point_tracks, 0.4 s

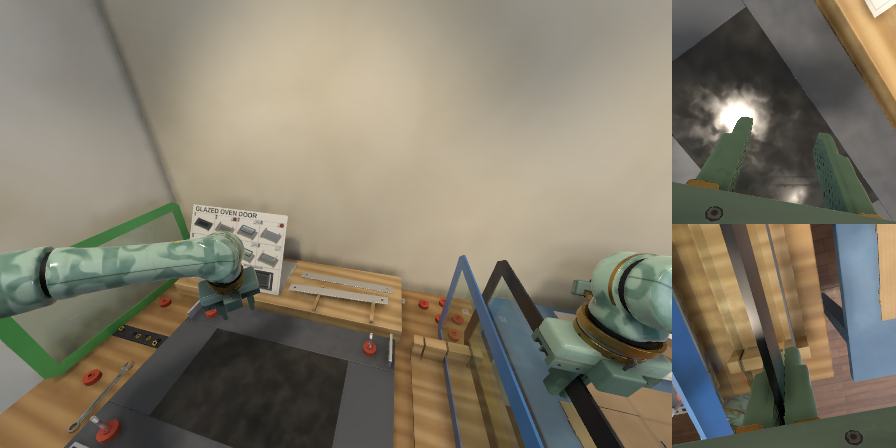R 345 251 348, 0 86 51, 97 12 -21, 4. L -239 208 549, -12 73 67, 88 -23 41, 50. Base. Head 0 30. Camera 717, 0 -87 -50
0: (604.4, 338.5, 0.287)
1: (548.5, 382.8, 0.350)
2: (566.6, 386.9, 0.345)
10: (227.2, 280.6, 0.468)
11: (252.2, 302.5, 0.563)
12: (221.7, 313.7, 0.534)
base: (0.000, 0.000, 0.000)
head: (0.002, 0.523)

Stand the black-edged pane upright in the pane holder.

0: (594.5, 347.6, 0.297)
1: (544.3, 390.4, 0.359)
2: (559.1, 393.9, 0.355)
10: (226.7, 280.7, 0.467)
11: (251.8, 302.6, 0.563)
12: (221.3, 313.8, 0.534)
